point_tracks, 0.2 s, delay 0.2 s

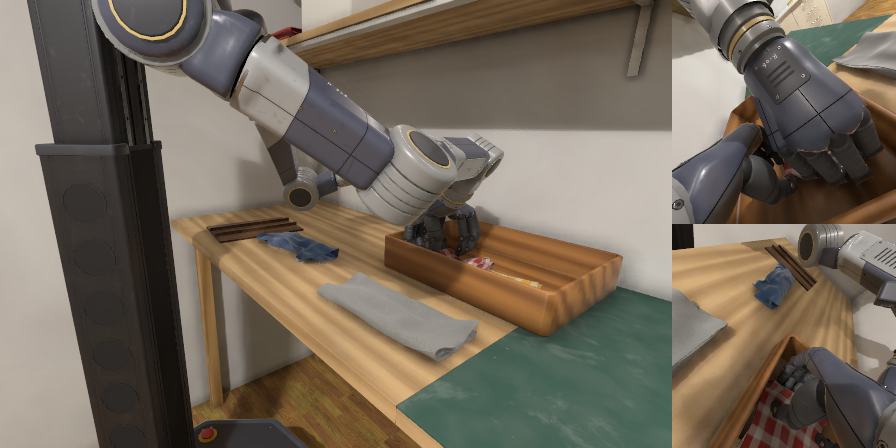R 189 71 774, 5 98 18, -61 -11 79, 26, tips 15 27 124, 21 67 125, 4 68 125, -13 68 122, -27 70 109. L 267 56 825, 6 98 18, -61 -11 79, 25, tips 15 -27 125, 21 -67 125, 4 -68 126, -13 -68 121, -27 -69 109. Base. Camera 1070, 1 -96 -27
0: (422.2, 200.4, 0.752)
1: (431.4, 257.7, 0.756)
2: (414.5, 253.8, 0.792)
3: (0.015, 0.027, 0.124)
4: (0.021, 0.067, 0.125)
5: (0.004, 0.068, 0.125)
6: (-0.013, 0.068, 0.122)
7: (-0.027, 0.070, 0.109)
10: (451.4, 195.4, 0.803)
11: (442.9, 245.8, 0.843)
12: (460.0, 249.1, 0.807)
13: (0.015, -0.027, 0.125)
14: (0.021, -0.067, 0.125)
15: (0.004, -0.068, 0.126)
16: (-0.013, -0.068, 0.121)
17: (-0.027, -0.069, 0.109)
base: (0.000, 0.000, 0.000)

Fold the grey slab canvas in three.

0: (422.4, 198.2, 0.752)
1: (433.3, 255.9, 0.752)
2: (413.1, 251.4, 0.795)
3: (0.015, 0.022, 0.124)
4: (0.021, 0.072, 0.125)
5: (0.004, 0.073, 0.125)
6: (-0.013, 0.073, 0.122)
7: (-0.027, 0.075, 0.109)
10: (451.6, 193.7, 0.802)
11: (441.6, 243.9, 0.845)
12: (461.8, 247.7, 0.803)
13: (0.015, -0.022, 0.125)
14: (0.021, -0.072, 0.125)
15: (0.004, -0.073, 0.125)
16: (-0.013, -0.073, 0.121)
17: (-0.027, -0.074, 0.109)
